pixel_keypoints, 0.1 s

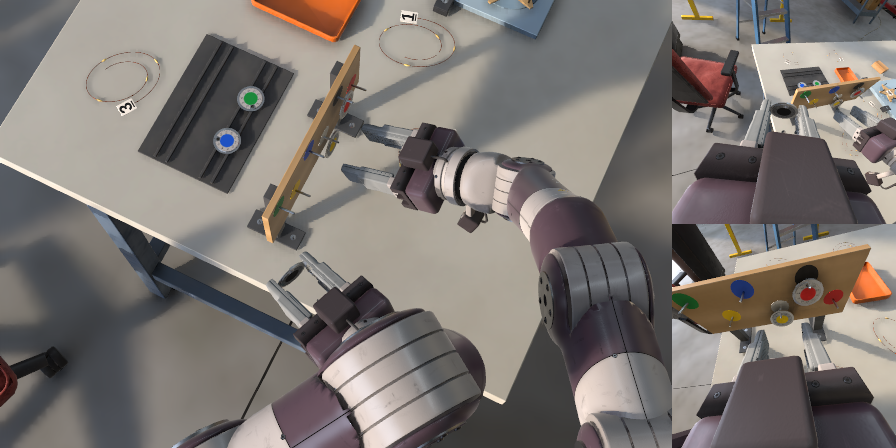R 35 -89 1285, -80 -23 56, 43 -86 27, 49. L -44 61 1120, -58 -49 65, 75 -63 20, 37. Base. Camera 2160, 0 -30 -95

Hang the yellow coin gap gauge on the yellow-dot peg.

R605420501512425501535358501 L516690485469574485436612487 B500500500
